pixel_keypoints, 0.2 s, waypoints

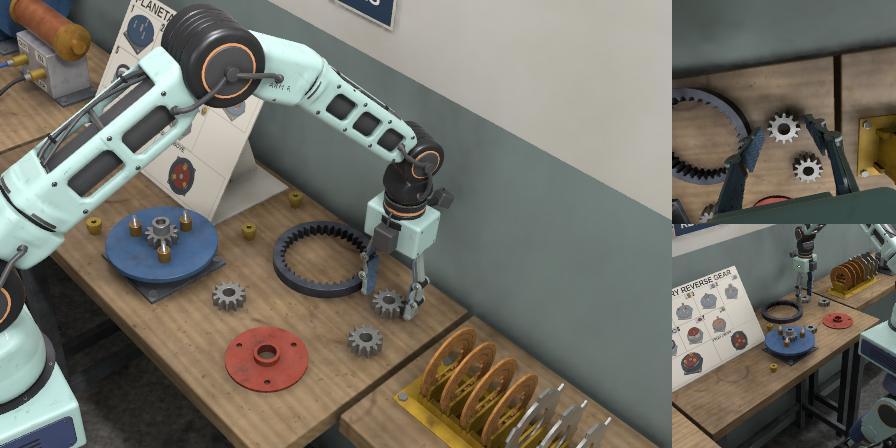R 87 114 1288, -7 77 64, 78 44 -45, 71. Base. Camera 934, 7 -77 -64

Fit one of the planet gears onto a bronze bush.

R562524503
